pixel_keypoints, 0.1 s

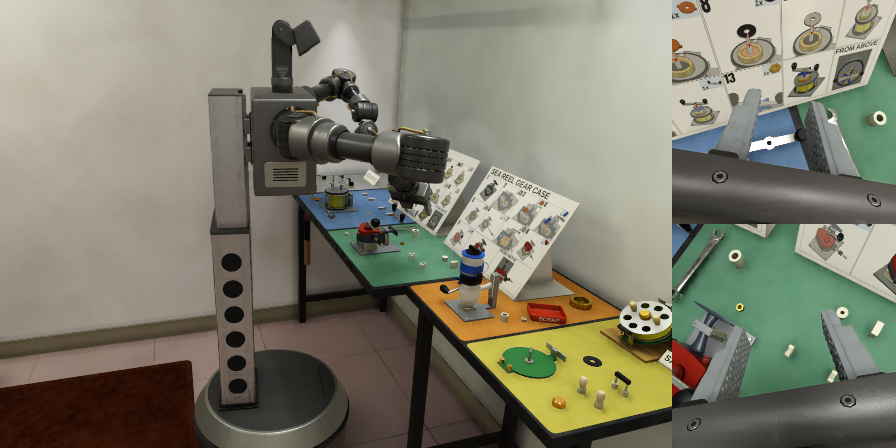R 246 -45 1532, 35 48 81, 86 19 -48, 60. L 252 -188 1916, 68 72 12, -18 33 -93, 38. Base. Camera 642, 2 -94 -34

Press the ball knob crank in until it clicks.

R578446493579474492603483485 L544389500 B500500500
